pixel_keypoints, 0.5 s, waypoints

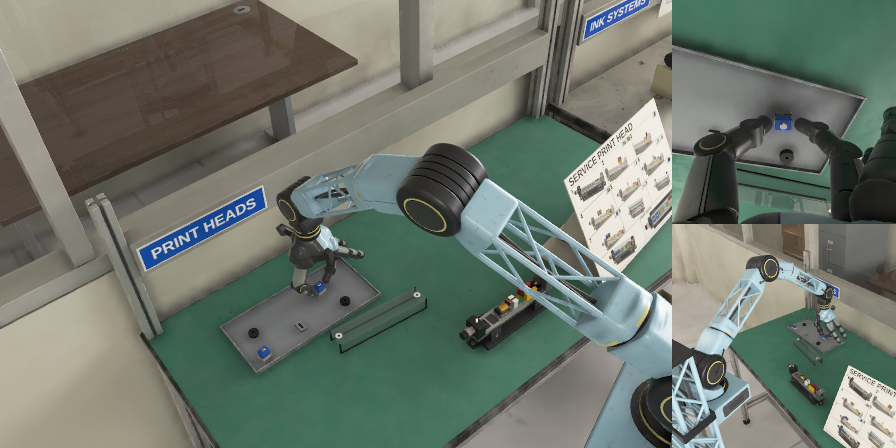R -42 144 1676, 12 71 70, 66 -58 48, 29, tips 0 -28 176, 30 125 157, 0 25 178, -30 124 157. Base. Camera 1279, -8 -73 -68

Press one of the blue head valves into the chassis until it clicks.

R475537501478591505486582498t500514497i500495505m500477493r500497503 B500500500
